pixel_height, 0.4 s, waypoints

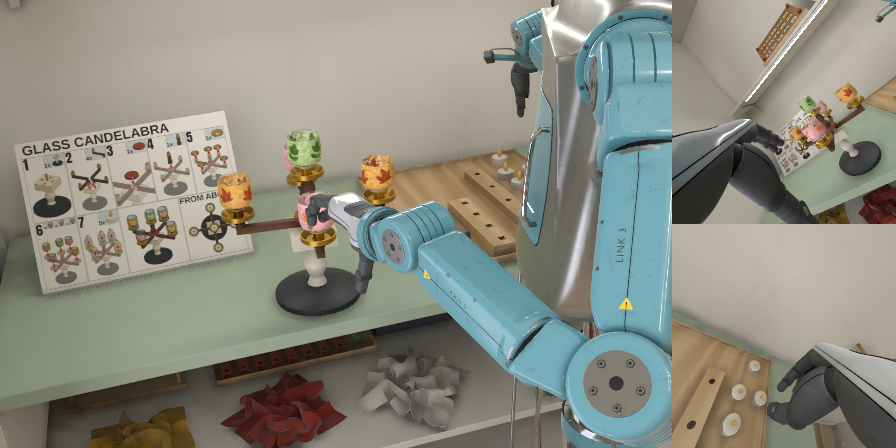R 362 570 1686, 0 100 0, 17 0 99, 9, tips 15 30 124, 15 64 126, 7 44 74. L -34 509 961, -30 83 48, 44 56 -70, 96, tips 15 12 123, 21 -106 124, 4 -106 125. Base. Camera 763, -3 44 90, 100 8 0

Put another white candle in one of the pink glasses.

R519155082500450500501t500500500i500500500m500500500 L339249254 B500500500
